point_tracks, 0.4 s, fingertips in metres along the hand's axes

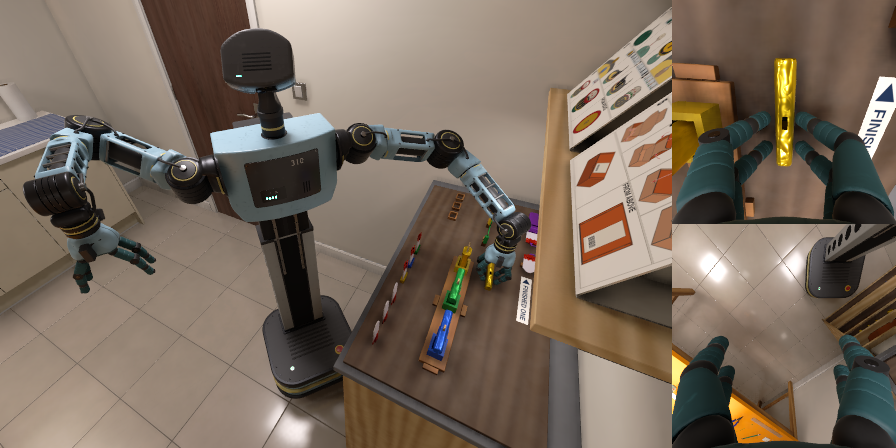R -494 111 699, 3 75 66, 93 -27 25, 112, tips 19 -66 131, 19 66 131, -19 66 131, -19 -66 131. L 518 172 1031, 3 75 66, 90 26 -34, 24, tips 19 19 131, 19 -22 131, -19 -21 132, -19 21 131. Base. Camera 1725, -3 -75 -66
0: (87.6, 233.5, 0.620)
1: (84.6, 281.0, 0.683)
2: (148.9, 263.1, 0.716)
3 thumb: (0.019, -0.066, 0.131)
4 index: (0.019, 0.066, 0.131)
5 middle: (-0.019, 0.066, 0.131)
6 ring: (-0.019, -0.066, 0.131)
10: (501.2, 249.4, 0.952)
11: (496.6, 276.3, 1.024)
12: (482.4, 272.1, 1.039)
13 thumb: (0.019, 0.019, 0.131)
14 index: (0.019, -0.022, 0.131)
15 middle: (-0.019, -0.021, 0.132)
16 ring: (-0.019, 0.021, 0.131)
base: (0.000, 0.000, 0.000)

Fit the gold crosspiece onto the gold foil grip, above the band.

0: (87.5, 233.5, 0.620)
1: (84.6, 281.0, 0.683)
2: (148.8, 263.1, 0.716)
10: (500.3, 251.3, 0.958)
11: (492.5, 276.9, 1.033)
12: (485.1, 274.7, 1.041)
13 thumb: (0.019, 0.011, 0.129)
14 index: (0.019, -0.010, 0.128)
15 middle: (-0.019, -0.009, 0.128)
16 ring: (-0.019, 0.008, 0.128)
